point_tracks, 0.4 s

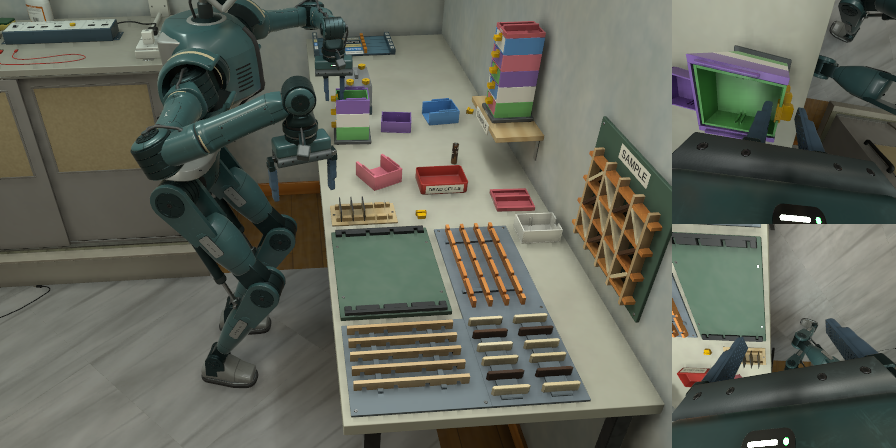R -67 -74 1318, 2 81 59, -94 21 -26, 110. L -5 -390 1933, 2 81 58, -100 3 0, 33. Base. Camera 960, -1 -81 -59
0: (299.9, 136.4, 1.247)
1: (332.2, 181.6, 1.335)
2: (272.5, 193.8, 1.301)
10: (332.6, 57.1, 1.863)
11: (324.8, 95.3, 1.933)
12: (342.1, 94.9, 1.933)
base: (0.000, 0.000, 0.000)

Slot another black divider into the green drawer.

10: (332.5, 49.5, 1.850)
11: (324.6, 88.2, 1.919)
12: (342.0, 87.8, 1.919)
